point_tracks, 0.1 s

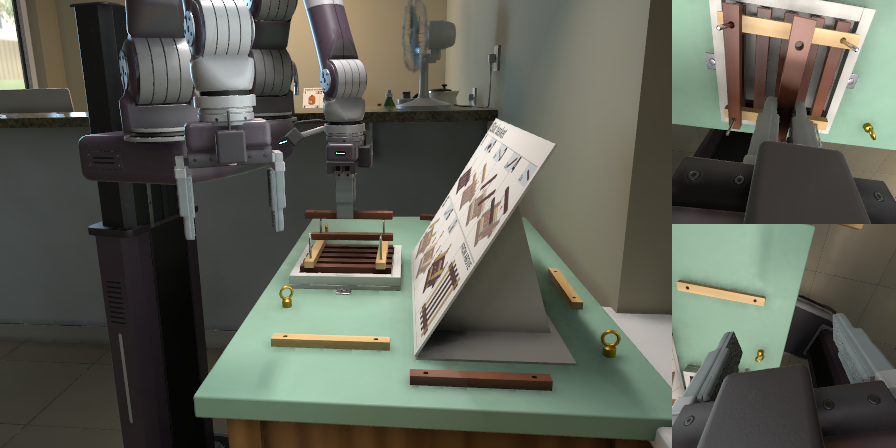R -123 0 679, 3 97 24, -96 9 -25, 94. L 18 -25 993, 2 97 26, -17 26 -95, 15. Base. Camera 338, -2 -97 -25
0: (225.7, 122.1, 0.650)
1: (280.0, 218.4, 0.693)
2: (184.8, 227.1, 0.665)
10: (343.9, 141.0, 0.961)
11: (343.7, 211.5, 0.976)
12: (346.7, 206.8, 1.009)
base: (0.000, 0.000, 0.000)

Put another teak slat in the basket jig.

0: (225.6, 122.1, 0.650)
1: (280.0, 218.4, 0.693)
2: (184.8, 227.0, 0.665)
10: (341.4, 142.8, 0.935)
11: (341.8, 214.2, 0.955)
12: (343.5, 211.5, 0.975)
